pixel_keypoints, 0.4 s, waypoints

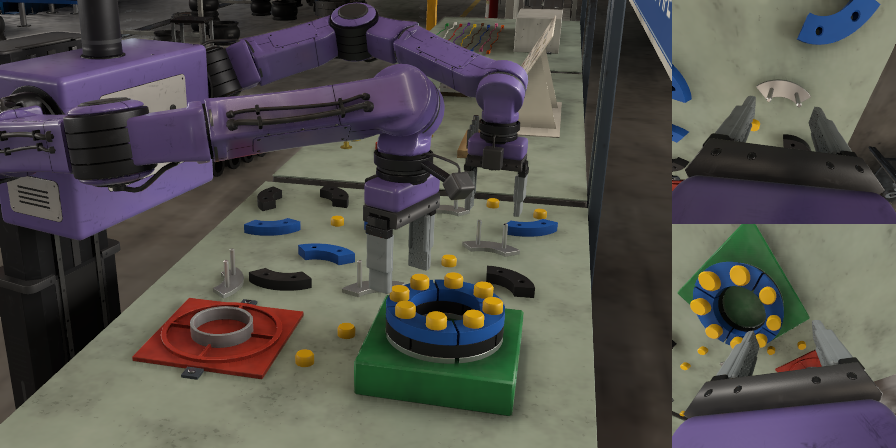R 80 57 1041, 0 93 36, -62 29 -73, 76. L 279 -34 1490, 0 93 36, 92 14 -36, 76. Base. Camera 595, 0 -93 -36

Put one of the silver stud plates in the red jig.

R565429500584548500541586500 L658410513680511512628501512 B500500500
